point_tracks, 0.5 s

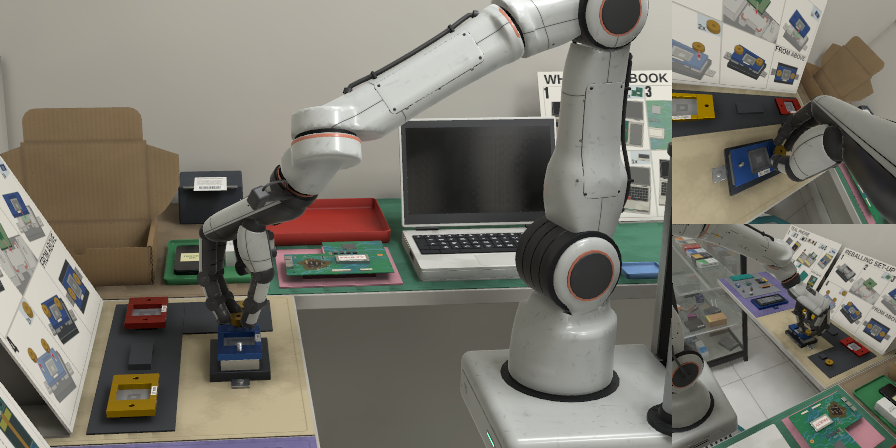R -133 119 1538, -1 96 29, -79 -19 58, 17, tips 24 47 177, 34 84 178, 9 86 178, -14 61 79, -31 59 72. Base. Camera 648, 1 -95 -31
0: (236.5, 226.4, 1.502)
1: (247.9, 313.0, 1.527)
2: (228.2, 306.8, 1.548)
3: (0.024, 0.047, 0.177)
4: (0.034, 0.084, 0.178)
5: (0.009, 0.086, 0.178)
6: (-0.014, 0.061, 0.079)
7: (-0.031, 0.059, 0.072)
base: (0.000, 0.000, 0.000)

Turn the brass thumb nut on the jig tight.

0: (235.3, 227.1, 1.501)
1: (235.7, 313.1, 1.528)
2: (238.5, 307.2, 1.548)
3: (0.025, 0.059, 0.174)
4: (0.033, 0.077, 0.176)
5: (0.009, 0.079, 0.175)
7: (-0.031, 0.059, 0.073)
